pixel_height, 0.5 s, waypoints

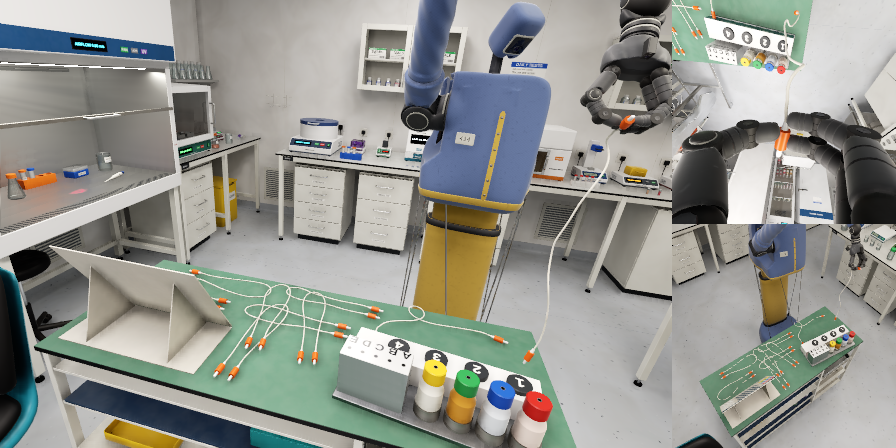R 548 59 699, -18 87 -45, 96 7 -25, 6, tips 0 -16 158, 15 12 160, -15 14 160. Base. Camera 718, 2 38 92, 100 -6 0

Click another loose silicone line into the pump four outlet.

R619135643500500500494t500511494i500491495m500490495 B500500500
